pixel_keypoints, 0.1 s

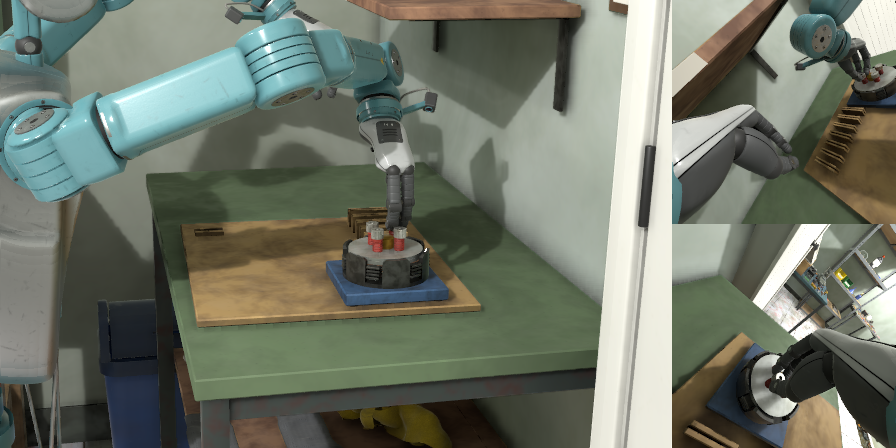R 84 -9 1583, -1 96 30, 13 29 -95, 7, tips 15 35 125, 24 57 125, 6 58 125. L -19 -218 1829, 16 96 24, -95 8 31, 1, tips 16 -35 124, 16 -59 125, 7 -43 74. Base. Camera 561, 1 -96 -29

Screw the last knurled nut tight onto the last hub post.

R560368500556488499558495501t500499500i500501500m500501500 L475190500480302501495299500t500501500i500500500m500500500 B500500500
